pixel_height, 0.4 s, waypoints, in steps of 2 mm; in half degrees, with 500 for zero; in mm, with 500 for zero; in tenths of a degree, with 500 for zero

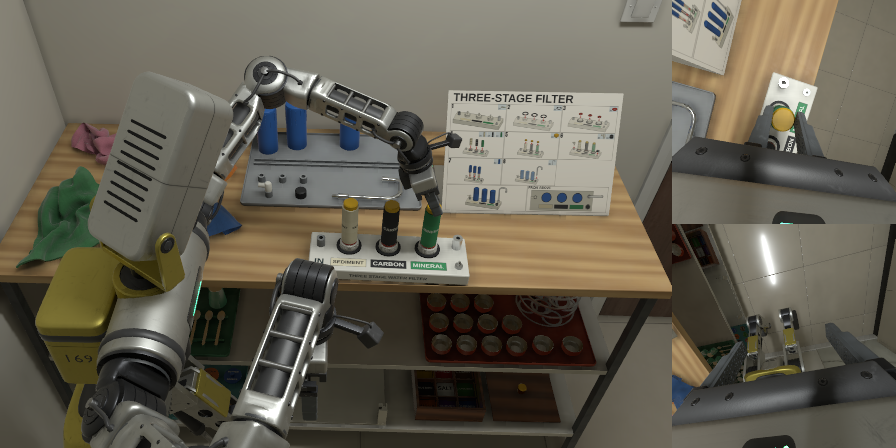R -26 825 532, 0 100 0, -1 0 -100, 110. L 225 915 1022, 40 92 1, 4 -1 -100, 30. Base. Camera 1938, 1 69 72, 100 -1 0

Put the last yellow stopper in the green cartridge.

R311376556 L434203512500500500514 B500500500
